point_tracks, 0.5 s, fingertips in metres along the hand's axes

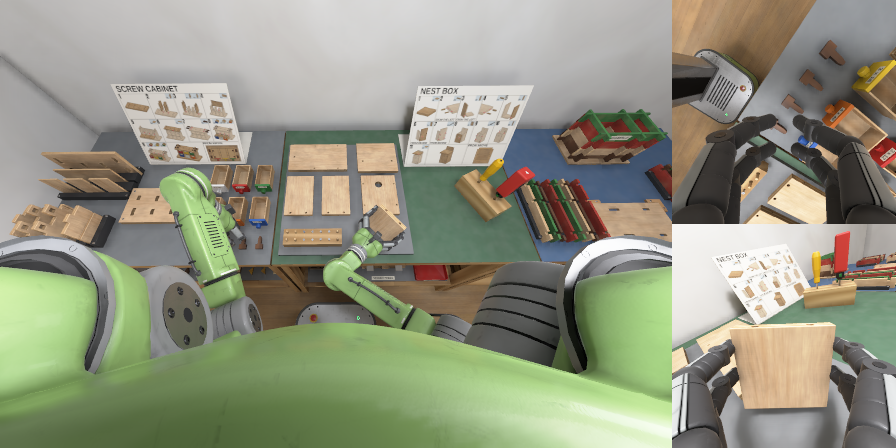R 165 0 748, 64 -54 55, 70 71 -11, 102, tips 18 -60 147, 18 58 147, -18 59 147, -18 -59 147. L -325 32 714, -1 42 91, -58 -74 34, 17, tips 18 17 147, 18 -16 147, -18 -16 147, -18 16 147. Base. Head 0 65. Camera 788, 0 -42 -91
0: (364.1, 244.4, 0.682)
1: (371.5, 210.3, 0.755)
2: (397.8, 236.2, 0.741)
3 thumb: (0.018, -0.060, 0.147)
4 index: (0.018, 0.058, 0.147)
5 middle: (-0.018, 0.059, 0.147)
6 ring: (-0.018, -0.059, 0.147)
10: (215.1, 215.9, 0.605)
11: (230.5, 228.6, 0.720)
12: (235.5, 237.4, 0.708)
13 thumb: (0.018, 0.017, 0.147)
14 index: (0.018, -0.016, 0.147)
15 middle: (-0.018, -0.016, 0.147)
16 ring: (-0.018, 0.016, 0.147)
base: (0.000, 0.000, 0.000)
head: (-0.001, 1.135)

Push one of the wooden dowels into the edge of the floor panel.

0: (364.8, 247.5, 0.688)
1: (372.1, 213.3, 0.755)
2: (397.2, 234.1, 0.741)
3 thumb: (0.018, -0.012, 0.141)
4 index: (0.018, -0.011, 0.129)
5 middle: (-0.018, -0.010, 0.128)
6 ring: (-0.018, 0.011, 0.129)
10: (222.6, 215.0, 0.610)
11: (237.6, 227.3, 0.726)
12: (241.1, 236.9, 0.712)
14 index: (0.018, -0.017, 0.147)
15 middle: (-0.018, -0.017, 0.147)
16 ring: (-0.018, 0.017, 0.147)
